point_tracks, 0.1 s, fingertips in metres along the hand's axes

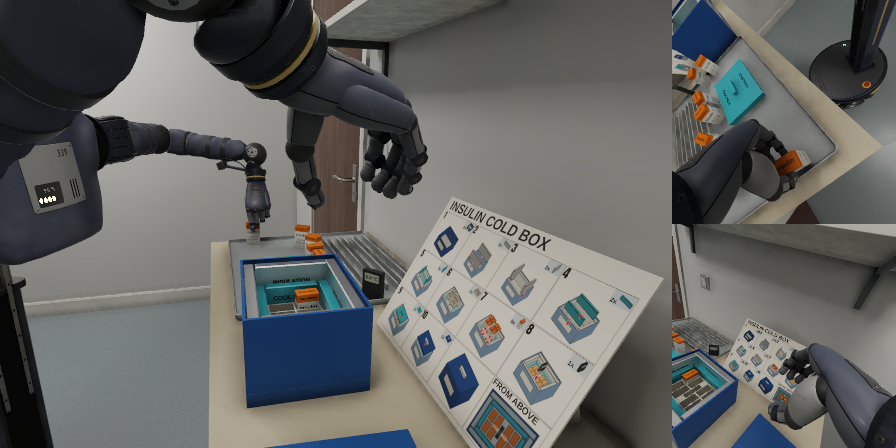R 8 -37 367, 0 72 69, 85 -36 38, 44, tips 15 17 124, 21 76 125, 4 76 125, -13 76 121, -27 79 109. L -264 3 1313, -8 81 58, -18 -58 79, 12, tips 15 -27 123, 16 -66 125, 7 -43 70, -10 -40 62, -21 -39 56. Base. Camera 435, 2 -96 -27
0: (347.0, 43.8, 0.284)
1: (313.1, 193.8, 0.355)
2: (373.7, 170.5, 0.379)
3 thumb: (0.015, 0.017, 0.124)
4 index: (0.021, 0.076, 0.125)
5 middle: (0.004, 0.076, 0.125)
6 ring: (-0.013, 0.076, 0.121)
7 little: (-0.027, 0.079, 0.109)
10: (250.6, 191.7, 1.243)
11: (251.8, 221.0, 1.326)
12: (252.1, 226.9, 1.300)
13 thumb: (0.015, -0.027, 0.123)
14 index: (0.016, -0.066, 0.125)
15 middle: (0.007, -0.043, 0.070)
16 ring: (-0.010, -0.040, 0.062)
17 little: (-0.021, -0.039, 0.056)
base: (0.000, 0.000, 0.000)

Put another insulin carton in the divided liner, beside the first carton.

0: (347.0, 44.0, 0.284)
1: (313.5, 194.0, 0.355)
2: (373.6, 170.7, 0.379)
3 thumb: (0.015, 0.018, 0.124)
6 ring: (-0.012, 0.077, 0.121)
10: (250.5, 186.7, 1.233)
11: (251.8, 217.7, 1.310)
12: (251.9, 221.3, 1.294)
13 thumb: (0.016, -0.034, 0.122)
14 index: (0.016, -0.058, 0.123)
15 middle: (0.007, -0.043, 0.068)
16 ring: (-0.010, -0.040, 0.060)
17 little: (-0.020, -0.040, 0.054)
